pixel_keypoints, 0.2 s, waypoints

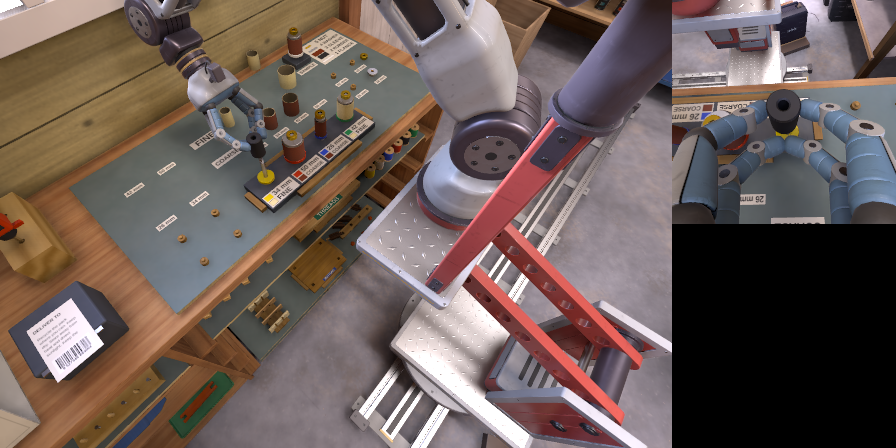R -176 -172 645, 53 75 39, -68 65 -34, 24, tips 18 -20 146, 18 20 146, -18 6 142, -18 -6 142. Base. Camera 1444, 1 -49 -87

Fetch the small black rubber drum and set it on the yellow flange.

R376297511421371503410382510t500514495i500481493m500496498r500504498 B500500500
